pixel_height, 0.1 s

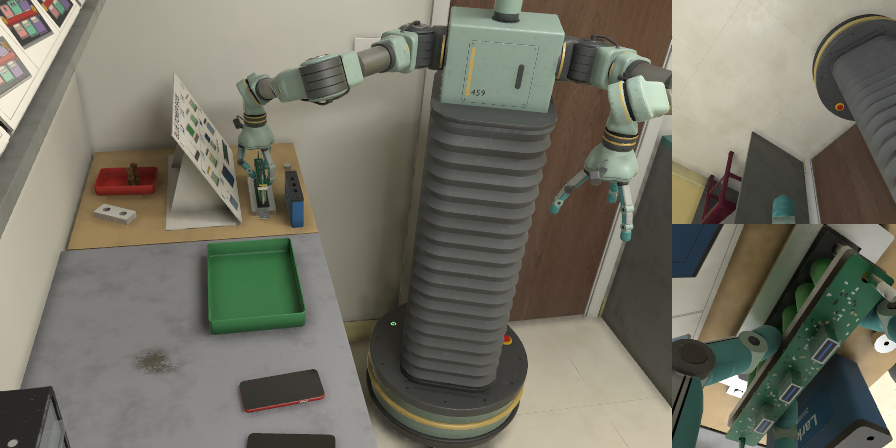R -185 856 1562, 0 100 2, 98 -1 18, 59, tips 0 -10 146, 44 26 147, -43 26 146. L 545 670 1101, 0 100 0, -98 0 17, 142, tips 0 82 147, 71 -41 147, -71 -41 147. Base. Camera 929, 2 54 84, 100 -3 0

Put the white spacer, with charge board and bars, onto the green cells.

R257172071500500500485t500507497i498495500m502495500 L596212258 B500500500
